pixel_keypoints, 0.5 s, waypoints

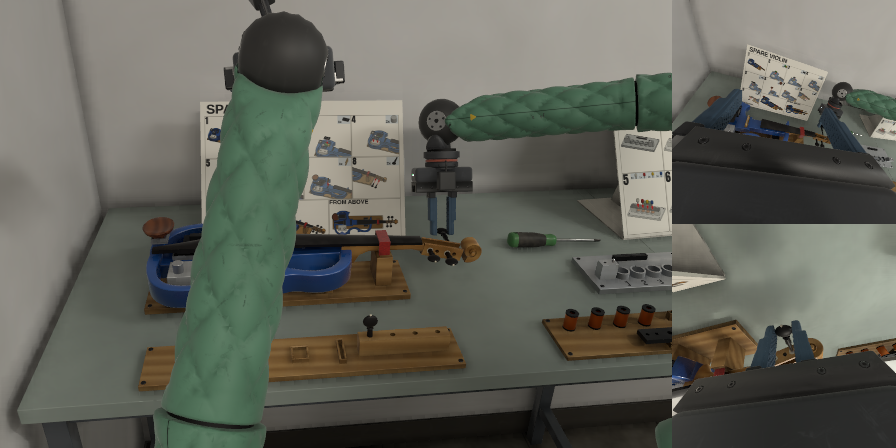R 208 9 1219, 2 100 10, 100 -3 8, 22. L -66 -186 806, -7 -13 99, 99 -9 6, 110. Base. Camera 1503, 1 -88 -47

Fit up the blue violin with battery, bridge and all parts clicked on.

R606419490602511491611510489 L448270500 B500500500
